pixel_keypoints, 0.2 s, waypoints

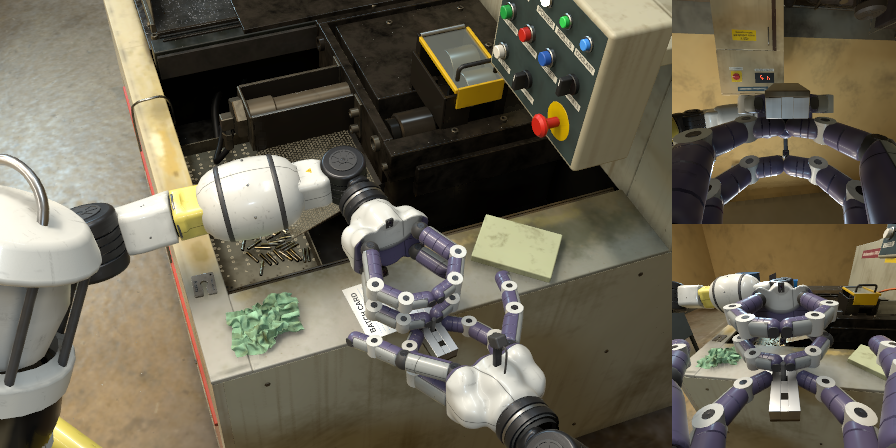R 162 158 1375, -42 -50 76, 90 -32 29, 202, tips 29 -143 223, 29 133 227, -29 31 233, -29 -30 233. L 162 145 1351, 43 70 -57, 90 -33 27, 0, tips 29 14 210, 29 -11 211, -29 -11 210, -29 11 210. Camera 2101, 0 -66 -75

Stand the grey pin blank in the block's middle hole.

R635709499536676501653608499i500500500m500489496r500511496 L563556503t500497498i500505497m500504498r500496498
